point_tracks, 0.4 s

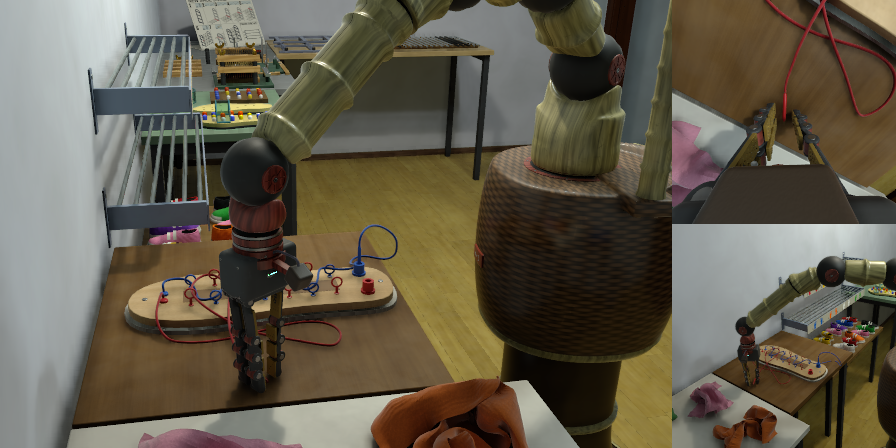R -99 194 959, 0 93 38, 70 -27 66, 26. Camera 556, 1 -93 -37
0: (258.7, 287.1, 0.914)
1: (248.6, 373.2, 0.944)
2: (274.7, 359.6, 0.975)

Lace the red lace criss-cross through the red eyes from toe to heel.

0: (237.6, 273.8, 0.940)
1: (228.5, 358.0, 0.970)
2: (254.5, 345.3, 1.001)
